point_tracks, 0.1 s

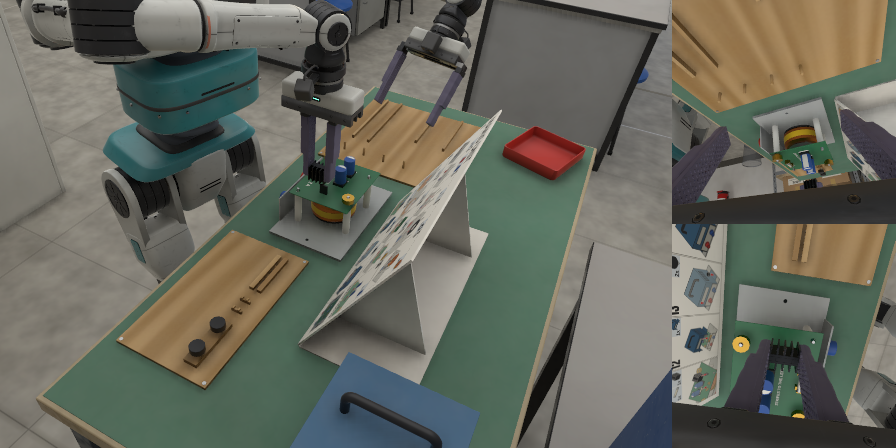R -30 -97 958, -6 76 65, -89 -34 32, 31. L 151 -253 1164, -46 88 12, 75 46 -48, 128. Base. Camera 686, 5 -76 -65
0: (320.9, 109.2, 0.880)
1: (330.8, 173.6, 0.949)
2: (305.8, 164.8, 0.966)
10: (431.0, 57.0, 1.150)
11: (432.7, 119.8, 1.129)
12: (377.7, 95.6, 1.200)
base: (0.000, 0.000, 0.000)

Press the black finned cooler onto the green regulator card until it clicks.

0: (326.1, 112.3, 0.892)
1: (333.3, 174.8, 0.963)
2: (313.2, 167.8, 0.976)
10: (431.0, 57.0, 1.150)
11: (432.7, 119.7, 1.129)
12: (377.6, 95.5, 1.200)
